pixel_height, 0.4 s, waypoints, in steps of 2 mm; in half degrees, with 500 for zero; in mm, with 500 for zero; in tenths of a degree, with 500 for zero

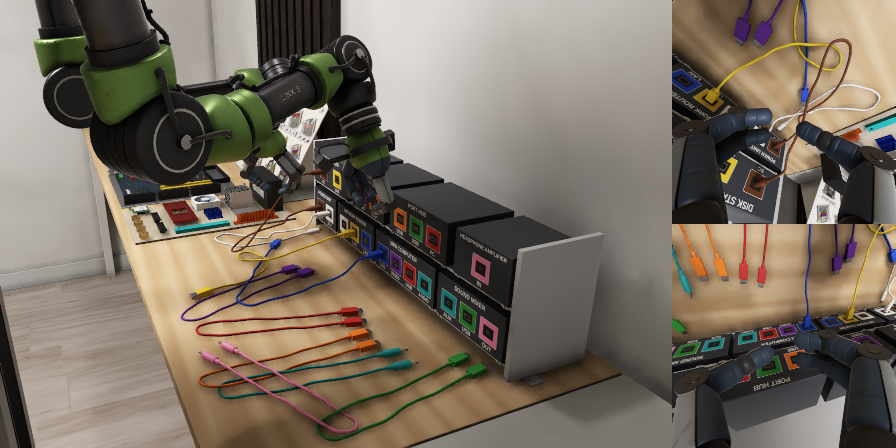R 57 336 947, 9 95 31, -45 -24 86, 19, tips 0 -18 129, 12 18 131, -12 18 131. L -120 388 1190, 19 97 13, -91 13 40, 23, tips 0 21 129, 12 -19 130, -12 -20 131. Base. Camera 1305, 0 36 93, 100 0 0

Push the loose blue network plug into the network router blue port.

R370208485t500500500i500500500m500501500 L283213442496497503500t500500500i500499500m500501500 B500500500
